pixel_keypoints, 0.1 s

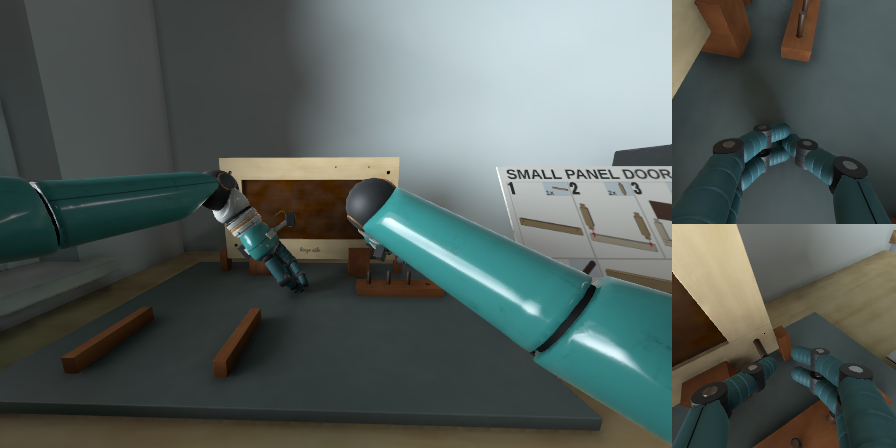R 131 63 500, 35 37 86, 87 21 -45, 14, tips 0 -16 145, 12 15 147, -12 15 147. L -77 123 457, 58 78 24, 14 19 -97, 0, tips 0 7 144, 12 -2 146, -12 -1 142. Base. Head 3 10. Camera 236, 0 -98 -18

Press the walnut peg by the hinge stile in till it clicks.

R548512512551536506563542513t500500500i500500500m500500500 L422532503460603499460596499t500500500i500500500m500497503 B500500500 E500500
